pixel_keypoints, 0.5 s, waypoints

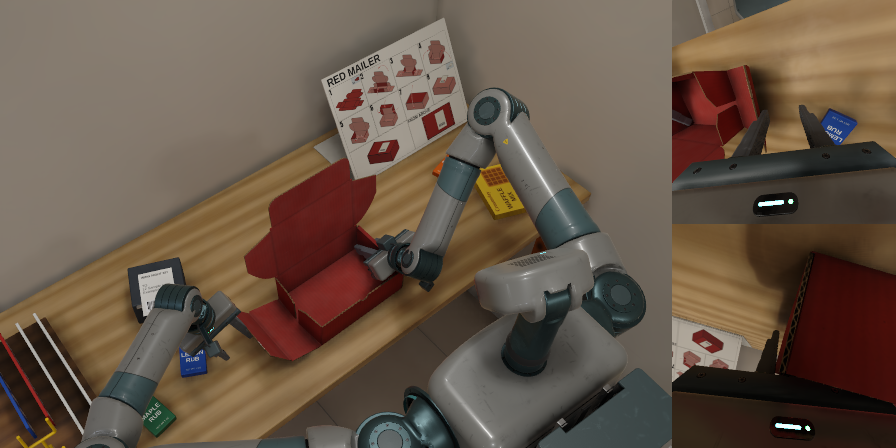R 69 54 1751, -43 -11 89, -76 58 -30, 19. L -216 255 1540, 28 42 86, -72 68 -10, 56. Base. Camera 1413, 0 -64 -77

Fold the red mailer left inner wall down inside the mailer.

R551545502531526501522537503 L404623521424647529447606513
